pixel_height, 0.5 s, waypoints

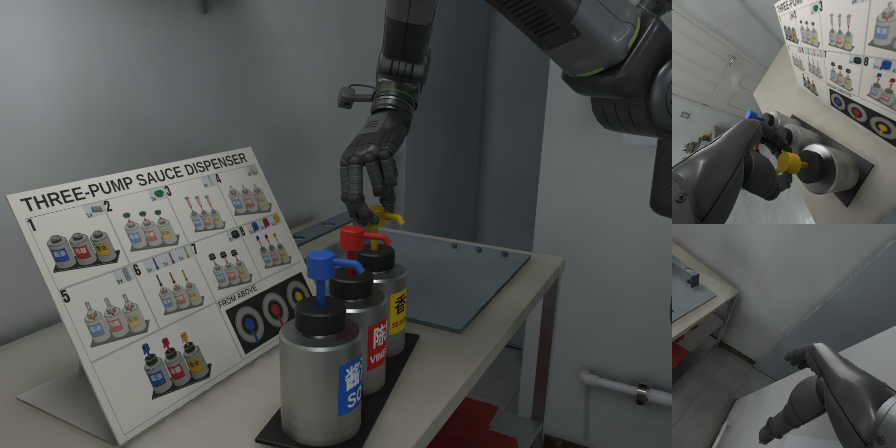R 650 50 1509, 0 100 0, -82 0 57, 96, tips 15 -12 123, 21 106 124, 4 106 125, -13 107 122, -28 104 102. L 54 218 826, 18 97 -13, 65 -2 76, 18, tips 8 -30 123, 24 -65 125, 6 -62 124, -10 -43 56, -22 -42 51. Base. Camera 421, 0 27 96, 100 0 0

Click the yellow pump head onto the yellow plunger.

R610071370500500500500t500500500 L374214201501500499504t501501500i500498500m500498500r500500500l500500500 B500500500
